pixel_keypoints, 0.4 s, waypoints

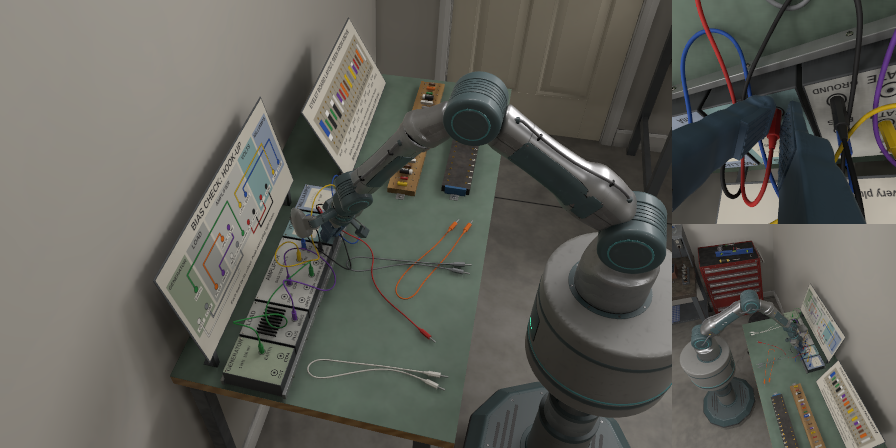R -23 27 1698, -26 41 88, -78 45 -44, 10. Base. Camera 1328, -5 -68 -73

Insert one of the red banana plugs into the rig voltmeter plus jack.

R502484499497508501484520497 B500500500
